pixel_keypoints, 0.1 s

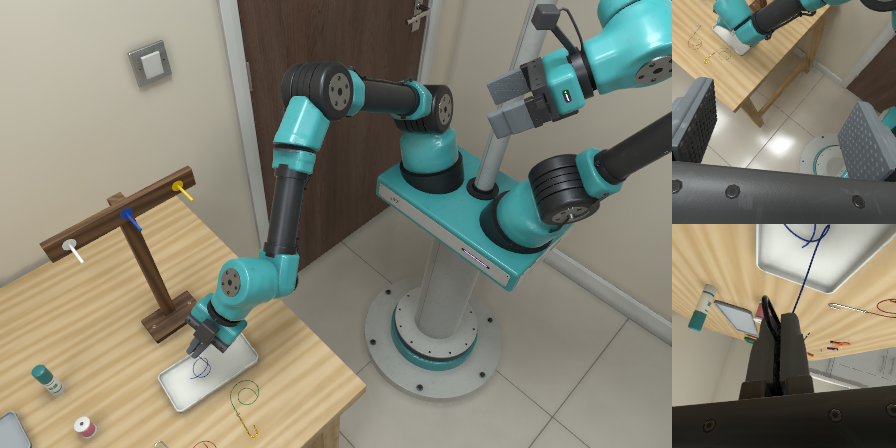R -267 238 954, -58 72 39, 77 64 -3, 2. L 236 -170 711, -82 29 49, 22 -63 75, 94. Camera 988, 1 -66 -75

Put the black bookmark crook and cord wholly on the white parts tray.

R396630527365686527370694524
